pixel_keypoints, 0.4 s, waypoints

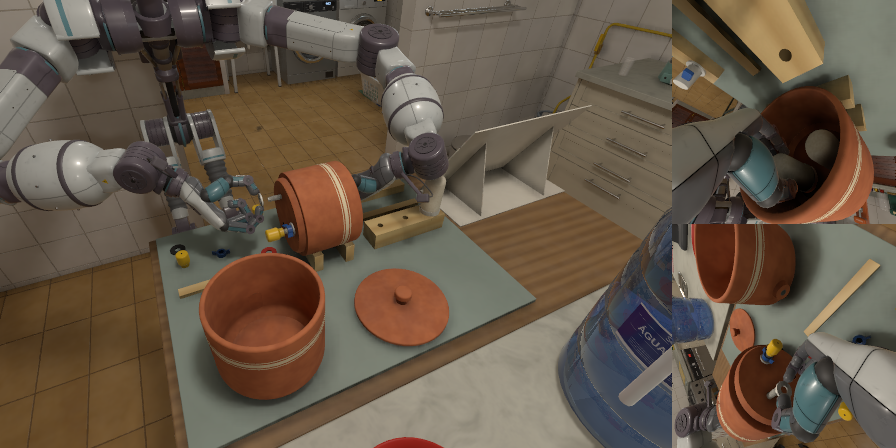R -170 -54 838, 90 -24 36, 18 96 20, 11, tips 24 35 133, 27 78 136, 9 55 82. L -26 -84 878, -94 9 -32, 28 -26 -92, 41, tips 22 -28 153, 30 -88 154, 6 -90 154. Base. Camera 656, 2 -77 -64

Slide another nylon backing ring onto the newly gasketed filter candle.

R375482496428458500430471497t500503499i501496498m500500500 L534442500490440508486450492t502473493i499517496m501511496 B500500500
